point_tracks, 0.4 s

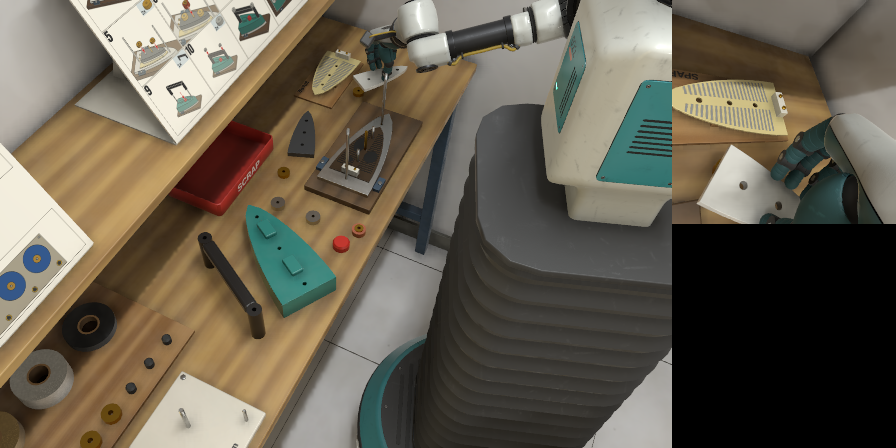R 99 -351 1479, -1 60 80, -43 -72 54, 28, tips 14 24 125, 22 67 126, 4 68 126, -13 60 121, -28 62 109. Base. Camera 1035, 1 -61 -79
0: (382.3, 24.1, 1.384)
1: (383.7, 75.1, 1.466)
2: (373.8, 62.5, 1.492)
3: (0.014, 0.024, 0.125)
4: (0.022, 0.067, 0.126)
5: (0.004, 0.068, 0.126)
6: (-0.013, 0.060, 0.121)
7: (-0.028, 0.062, 0.109)
base: (0.000, 0.000, 0.000)

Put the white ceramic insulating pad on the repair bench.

0: (399.8, 12.0, 1.447)
1: (397.2, 59.9, 1.533)
2: (393.8, 50.9, 1.553)
3: (0.017, 0.047, 0.117)
4: (0.021, 0.053, 0.121)
5: (0.005, 0.058, 0.123)
